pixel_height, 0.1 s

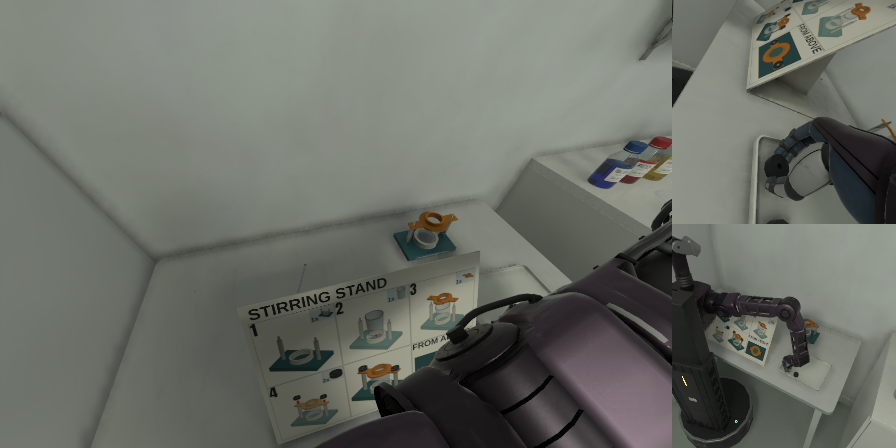R 407 570 176, 0 100 0, -95 0 32, 24, tips 13 20 105, 20 57 106, 5 56 106, -8 34 56, -17 33 50. Base. Head -30 46. Camera 590, 0 72 69, 100 0 0

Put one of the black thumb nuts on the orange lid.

R507336020500500500484t501513496i499494498m500495497r500500497l500500498 B500500500
